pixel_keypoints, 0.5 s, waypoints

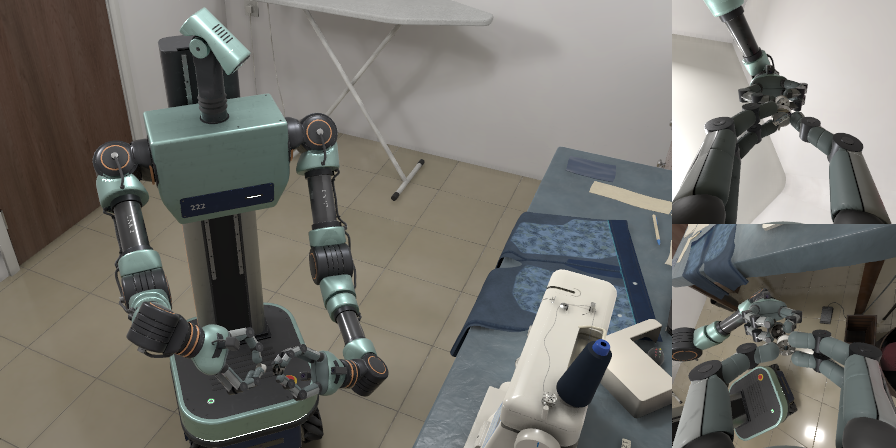R -144 272 1334, 72 41 56, -11 87 -49, 10, tips 0 -13 129, 12 12 130, -12 15 131. L -103 287 1370, -73 -17 -66, 7 94 -33, 12, tips 0 15 145, 12 -15 146, -12 -14 146. Camera 1131, 0 -81 -59

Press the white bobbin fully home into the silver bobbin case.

R375684504428705502426720506t500503498i500496498m500497498 L493721500448725502447710499t500482492i500515494m500513495
